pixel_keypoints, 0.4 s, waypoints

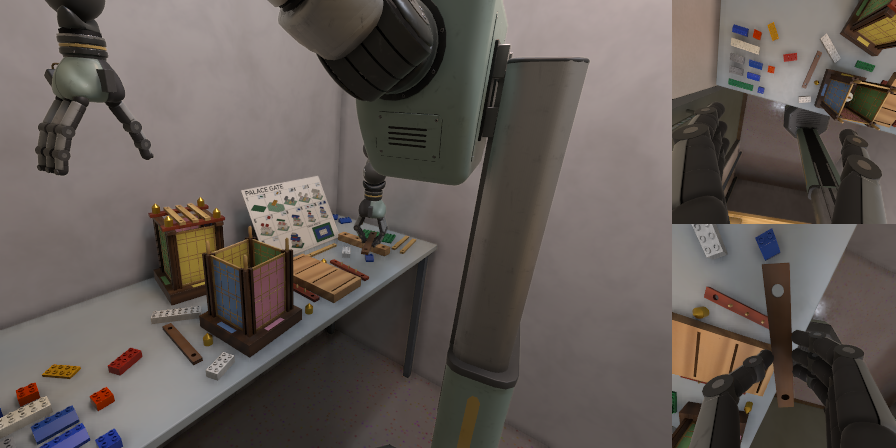R 118 53 1191, -3 94 35, 97 11 -22, 20, tips 0 -21 145, 23 17 146, 0 16 147, -23 16 147. L -383 -112 568, -5 94 35, 46 -29 84, 126, tips 0 76 145, 23 -74 147, 0 -74 147, -23 -74 147. Base. Camera 604, 4 -94 -34

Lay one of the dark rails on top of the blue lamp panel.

R506447399501502398509502408t500507498i500498500m500496499r500497499 L254280499309390500218407500 B500500500
